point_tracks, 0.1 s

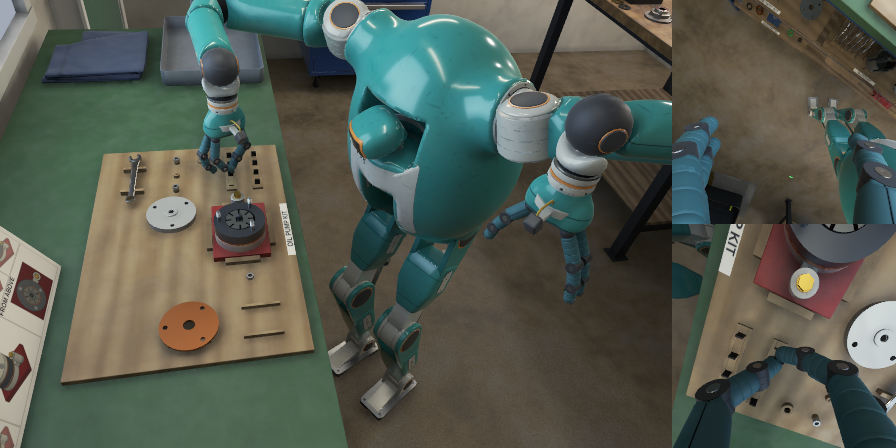R -237 -131 1159, -7 71 70, -78 40 -48, 9, tips 0 -10 143, 12 0 142, -12 31 146. L 290 53 778, -8 72 69, -65 -56 51, 126, tips 0 75 145, 12 -74 147, -12 -74 147. Base. Camera 822, 7 -72 -69
0: (223.3, 117.5, 1.076)
1: (233.3, 161.5, 1.166)
2: (221.7, 166.0, 1.152)
3: (0.000, -0.010, 0.143)
4: (0.012, 0.000, 0.142)
5: (-0.012, 0.031, 0.146)
10: (560.7, 197.4, 0.695)
11: (490.8, 230.6, 0.815)
12: (574.0, 289.3, 0.740)
13: (0.000, 0.075, 0.145)
14: (0.012, -0.074, 0.147)
15: (-0.012, -0.074, 0.147)
base: (0.000, 0.000, 0.000)

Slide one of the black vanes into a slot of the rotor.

0: (223.8, 117.2, 1.056)
1: (233.0, 162.8, 1.145)
2: (224.3, 165.2, 1.137)
3: (0.000, -0.006, 0.142)
4: (0.012, -0.008, 0.137)
10: (560.8, 197.3, 0.695)
11: (490.8, 230.5, 0.815)
12: (574.0, 289.2, 0.740)
